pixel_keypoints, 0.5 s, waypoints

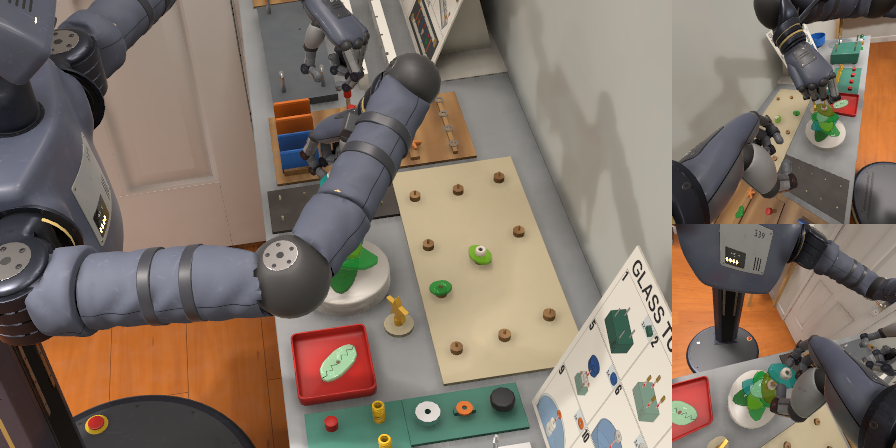R -1 -53 1486, -2 81 59, -79 -37 48, 15, tips 18 25 107, 17 66 108, 6 45 63, -10 43 56, -22 42 51. L -11 -205 1589, -13 87 47, -78 -38 49, 15, tips 17 -26 106, 17 -68 108, 6 -44 74, -10 -41 66, -21 -39 59. Camera 2012, -8 -72 -69

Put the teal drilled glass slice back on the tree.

R501340505505454507493446502t500508497i502489496m500499500r500500500l501499501 L502181500482290501501303499t500501501i500500500m500500500r500500501l500500501
